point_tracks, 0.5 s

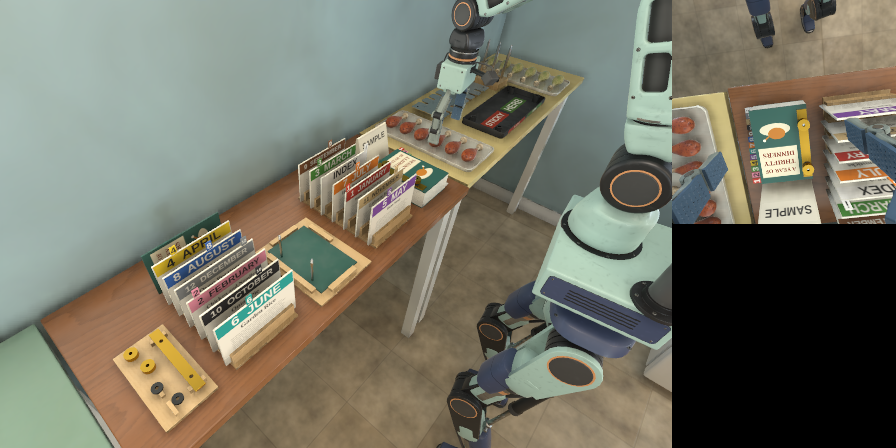R 283 -244 1014, -2 72 69, -56 56 -61, 138. Base. Camera 744, 2 -72 -69
0: (454.5, 84.6, 0.931)
1: (455.0, 117.1, 1.061)
2: (431.2, 142.5, 0.966)
base: (0.000, 0.000, 0.000)

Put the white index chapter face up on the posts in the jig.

0: (454.6, 84.6, 0.930)
1: (455.1, 117.2, 1.061)
2: (431.2, 142.6, 0.965)
base: (0.016, -0.059, 0.091)
